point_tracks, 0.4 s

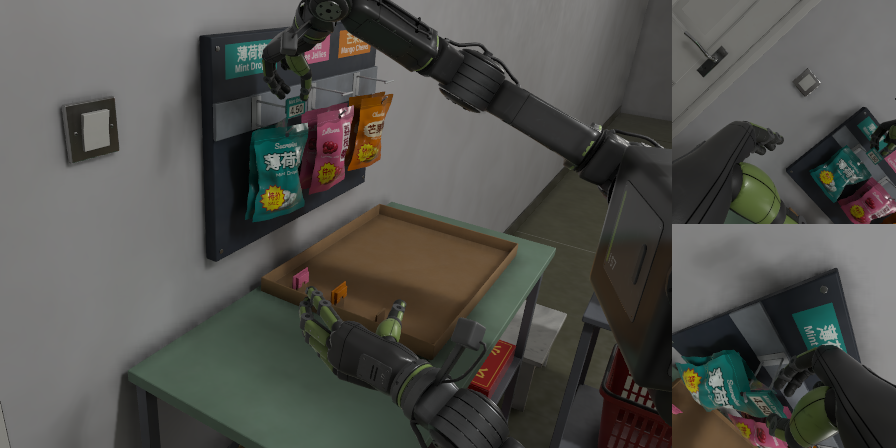R -77 -237 1060, 15 64 75, -87 -28 41, 27, tips 15 25 124, 24 68 125, 6 68 125, -10 40 66, -21 39 59. L 25 102 769, -6 -44 90, 98 12 12, 96, tips 15 12 123, 21 -106 124, 4 -106 125, -13 -107 122, -28 -104 102. Base. Camera 699, 6 -91 -41
0: (277.4, 31.7, 0.970)
1: (303.4, 93.3, 1.050)
2: (281.3, 88.4, 1.070)
3: (0.015, 0.025, 0.124)
4: (0.024, 0.068, 0.125)
5: (0.006, 0.068, 0.125)
6: (-0.010, 0.040, 0.066)
7: (-0.021, 0.039, 0.059)
10: (364.0, 361.0, 0.661)
11: (397.8, 306.1, 0.776)
12: (310.5, 296.7, 0.761)
13: (0.015, 0.012, 0.123)
14: (0.021, -0.106, 0.124)
15: (0.004, -0.106, 0.125)
16: (-0.013, -0.107, 0.122)
17: (-0.028, -0.104, 0.102)
base: (0.000, 0.000, 0.000)

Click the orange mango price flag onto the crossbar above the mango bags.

0: (304.0, 29.9, 0.931)
1: (327.3, 93.3, 1.015)
2: (302.9, 88.4, 1.031)
7: (-0.021, 0.040, 0.058)
10: (364.2, 361.0, 0.661)
11: (398.0, 306.2, 0.775)
12: (310.7, 296.7, 0.761)
